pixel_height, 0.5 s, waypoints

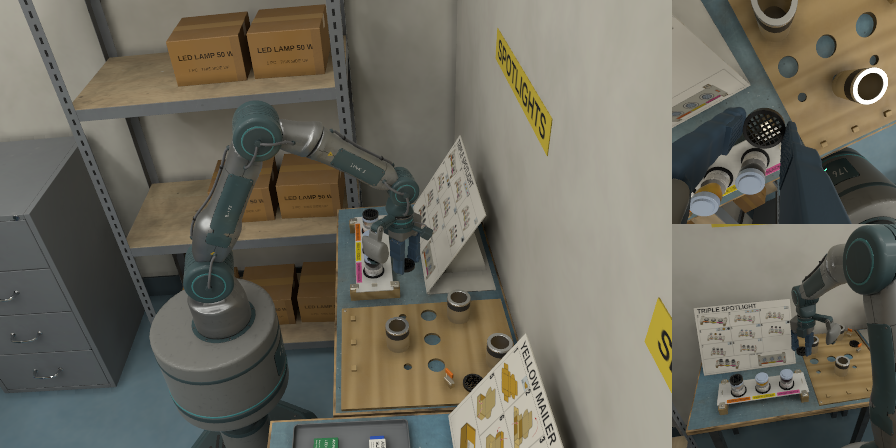R 64 1056 1199, -5 100 -6, -70 -8 -71, 47. Base. Camera 1183, -6 60 80, 99 10 0

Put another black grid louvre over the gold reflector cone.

R372237126501499501496 B500500500
